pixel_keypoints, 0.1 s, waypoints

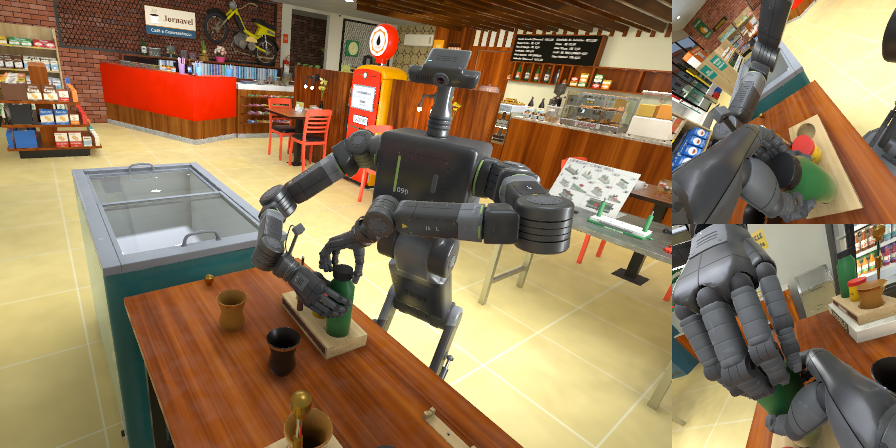R 14 189 1014, 76 43 49, 34 38 -86, 58, tips 16 12 125, 22 84 126, 4 86 125, -13 85 122, -28 81 109. L 21 121 985, -9 91 40, 69 34 -63, 61, tips 15 -9 124, 21 -84 126, 4 -85 126, -13 -85 121, -28 -87 109. Base. Camera 703, 10 -92 -38

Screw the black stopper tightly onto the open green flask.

R468582501500596495509616507t500536491i498481498m501487499r500494500l500500500 L512505503521571529492566477t500500500i500500500m500500500r500500500l500500500 B500500500
